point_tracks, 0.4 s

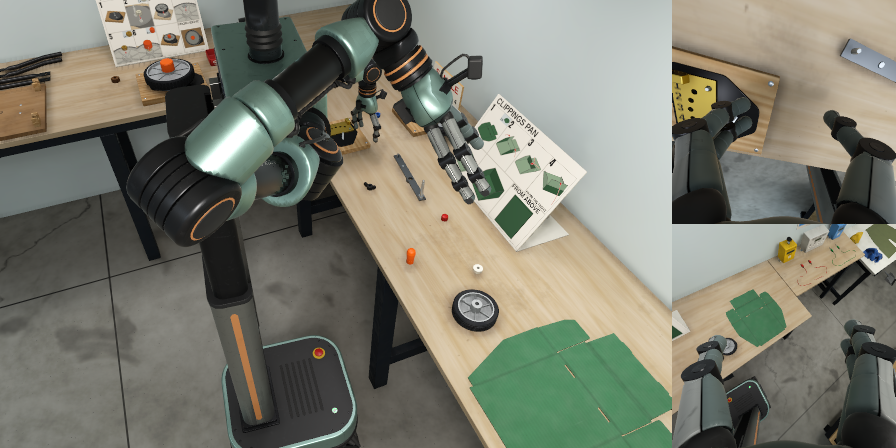R 194 -85 731, 62 72 31, -23 55 -80, 126, tips 0 -75 146, 12 74 147, -12 74 147. L 106 -328 1833, 2 70 71, 56 59 -59, 81, tips 0 54 146, 12 -44 146, -12 -44 146. Base. Camera 2032, 0 -70 -71
0: (425.5, 93.4, 0.693)
1: (474.5, 140.1, 0.790)
2: (472.6, 187.7, 0.672)
3: (0.000, -0.075, 0.146)
4: (0.012, 0.074, 0.147)
5: (-0.012, 0.074, 0.147)
10: (366.1, 99.7, 1.747)
11: (373.9, 136.5, 1.803)
12: (356.9, 122.7, 1.863)
13: (0.000, 0.054, 0.146)
14: (0.012, -0.044, 0.146)
15: (-0.012, -0.044, 0.146)
base: (0.000, 0.000, 0.000)

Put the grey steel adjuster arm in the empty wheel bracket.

0: (425.6, 93.7, 0.693)
1: (474.8, 140.3, 0.790)
2: (472.9, 188.0, 0.672)
10: (385.4, 110.8, 1.700)
11: (382.6, 147.6, 1.759)
12: (384.7, 134.3, 1.812)
13: (0.000, 0.040, 0.138)
14: (0.012, -0.032, 0.132)
15: (-0.012, -0.032, 0.132)
